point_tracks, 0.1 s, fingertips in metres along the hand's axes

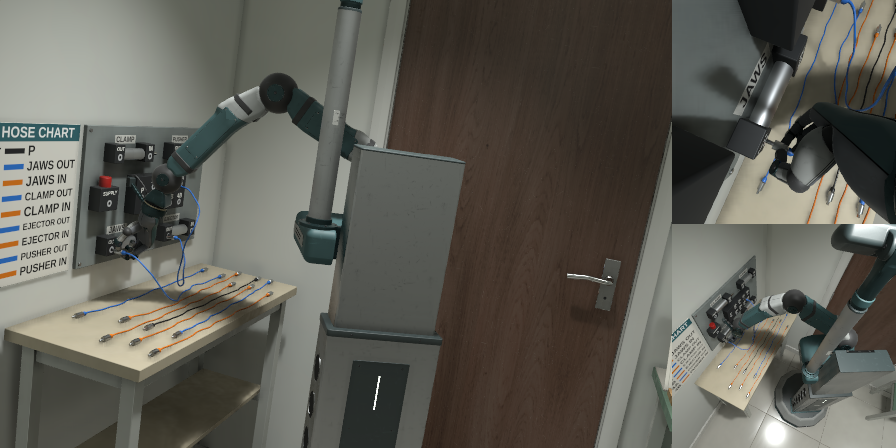R -558 80 1732, -68 64 -35, 17 61 77, 0, tips 18 35 106, 19 57 107, 6 37 72. Base. Camera 602, 15 -97 -18
0: (153.3, 224.2, 1.774)
1: (115.2, 252.0, 1.724)
2: (118.5, 256.5, 1.739)
3 thumb: (0.018, 0.035, 0.106)
4 index: (0.019, 0.057, 0.107)
5 middle: (0.006, 0.037, 0.072)
base: (0.000, 0.000, 0.000)

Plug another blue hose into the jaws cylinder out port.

0: (152.3, 224.0, 1.775)
1: (114.2, 251.7, 1.725)
2: (117.5, 256.2, 1.740)
3 thumb: (0.020, 0.047, 0.099)
4 index: (0.021, 0.044, 0.100)
